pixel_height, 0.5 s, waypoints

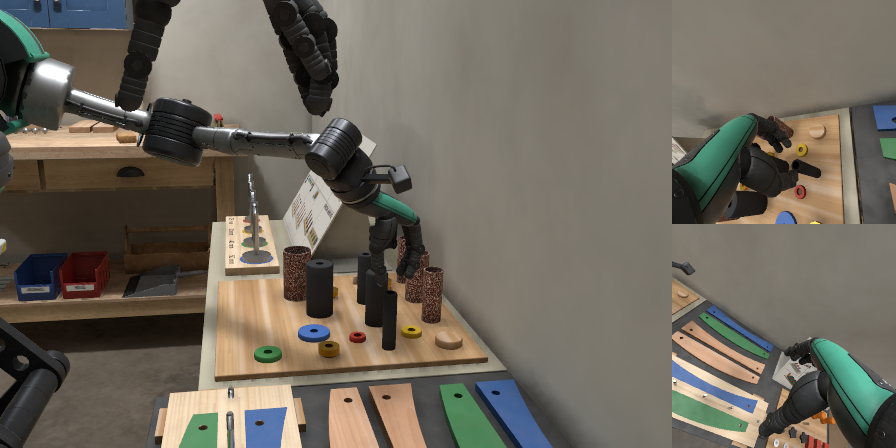R -72 31 417, 0 100 0, 99 0 12, 96, tips 15 -12 123, 21 106 124, 4 106 125, -13 107 122, -28 104 102. L 89 324 883, 1 100 2, -75 2 -67, 33, tips 15 -23 124, 24 -71 126, 6 -72 125, -10 -40 66, -22 -39 59. Base. Camera 445, 0 27 96, 100 -1 0

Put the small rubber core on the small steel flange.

R222091414t500500500 L391281108500500500496t500498500i500502500m500501500r500500500l500500500 B500500500
